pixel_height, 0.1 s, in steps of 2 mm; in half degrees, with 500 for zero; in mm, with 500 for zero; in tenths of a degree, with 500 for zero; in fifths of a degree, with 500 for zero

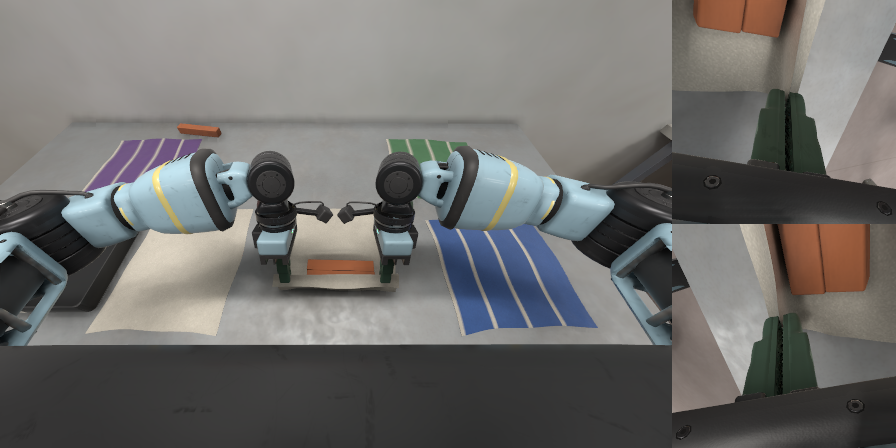R 101 454 189, 0 91 -42, 0 42 91, 2. L -104 453 189, 0 91 -42, 0 -42 -91, 2. Base. Head 0 55. Camera 1311, 0 82 57, 100 0 0

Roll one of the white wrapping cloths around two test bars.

R383270428489500500498 L285270428490500500498 B500500500 E500500
